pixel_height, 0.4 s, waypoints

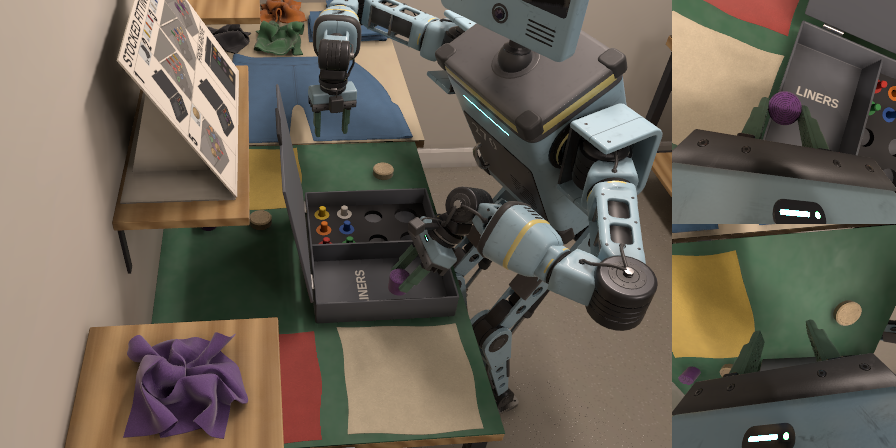R 22 993 1452, -1 100 0, 97 1 26, 60. L 169 1011 960, -54 83 -13, -22 1 98, 41. Base. Camera 1126, 2 67 74, 100 -3 0

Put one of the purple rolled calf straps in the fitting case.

R325131128497551501500 L392251114500505500495 B500500500
